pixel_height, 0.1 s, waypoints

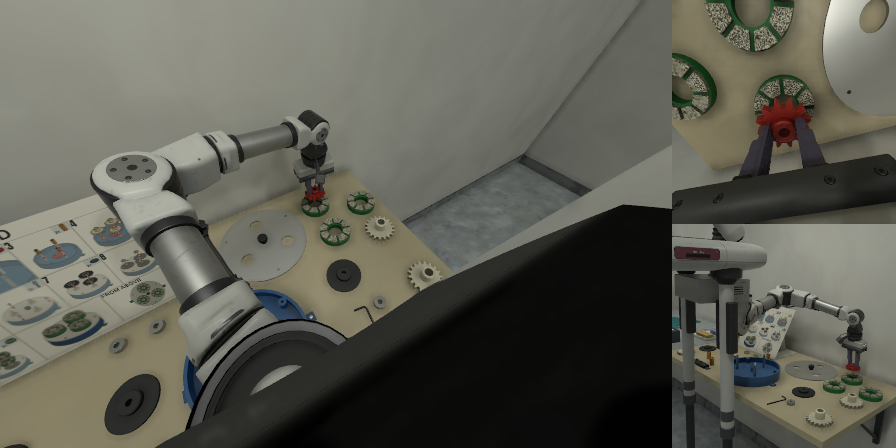R -70 509 543, -6 99 11, -88 0 -47, 29. Base. Camera 603, 0 79 61, 100 0 0

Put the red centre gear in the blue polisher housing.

R310191093498500499471 B499500500
